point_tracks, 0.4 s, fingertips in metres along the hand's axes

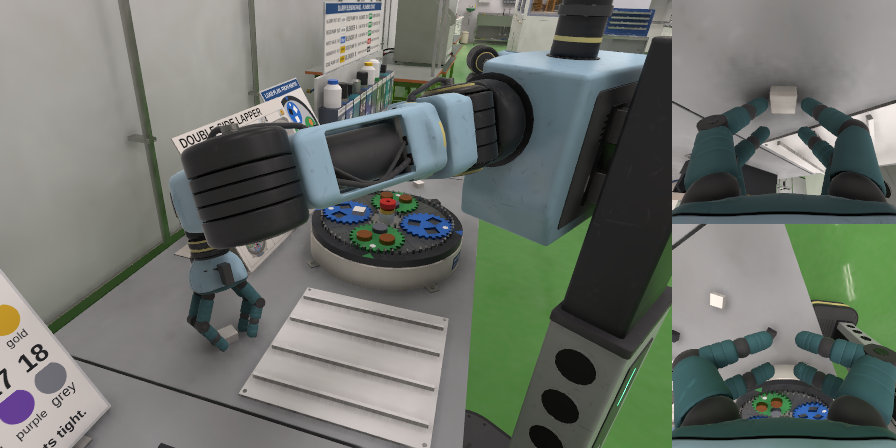R 347 -200 1142, -3 88 47, 73 34 -59, 19, tips 19 -17 109, 19 18 109, -19 17 109, -19 -17 109. L -167 175 692, 19 96 20, 78 -27 56, 33, tips 19 25 131, 19 -24 131, -19 -24 131, -19 25 131. Base. Camera 503, 3 -88 -47
0: (474.1, 101.5, 1.086)
1: (459.4, 145.8, 1.154)
2: (472.8, 149.2, 1.131)
3 thumb: (0.019, -0.017, 0.109)
4 index: (0.019, 0.018, 0.109)
5 middle: (-0.019, 0.017, 0.109)
6 ring: (-0.019, -0.017, 0.109)
10: (213.0, 261.4, 0.668)
11: (246.2, 325.2, 0.707)
12: (215.8, 338.9, 0.677)
13 thumb: (0.019, 0.025, 0.131)
14 index: (0.019, -0.024, 0.131)
15 middle: (-0.019, -0.024, 0.131)
16 ring: (-0.019, 0.025, 0.131)
base: (0.000, 0.000, 0.000)

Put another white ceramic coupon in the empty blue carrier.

0: (474.0, 101.5, 1.086)
1: (459.3, 145.7, 1.154)
2: (472.8, 149.2, 1.130)
3 thumb: (0.019, -0.018, 0.109)
6 ring: (-0.019, -0.018, 0.109)
10: (212.9, 261.6, 0.668)
11: (239.8, 328.1, 0.701)
12: (222.4, 335.9, 0.684)
13 thumb: (0.019, 0.013, 0.131)
14 index: (0.019, -0.013, 0.131)
15 middle: (-0.019, -0.013, 0.131)
16 ring: (-0.019, 0.013, 0.131)
